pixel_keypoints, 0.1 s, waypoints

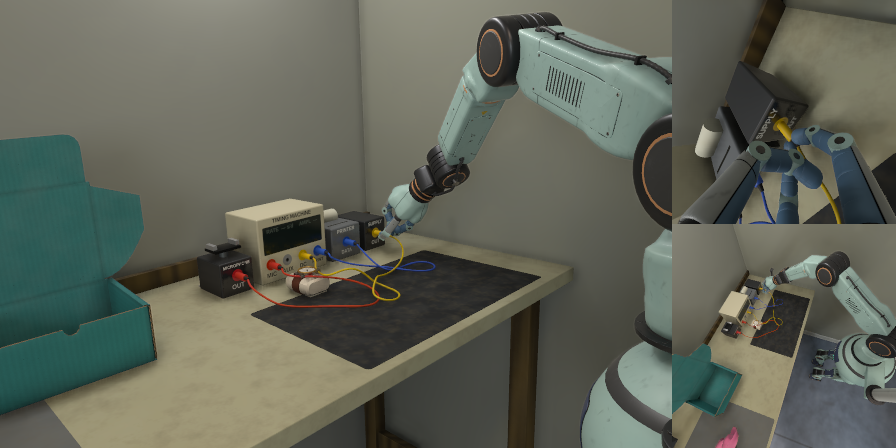R 112 9 1320, -48 52 71, 48 83 -29, 26, tips 0 29 102, 7 15 143, -10 15 143. Base. Camera 391, -5 -97 -24

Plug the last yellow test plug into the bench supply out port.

R568463510537495508542511511t500500499i484481488m518480488
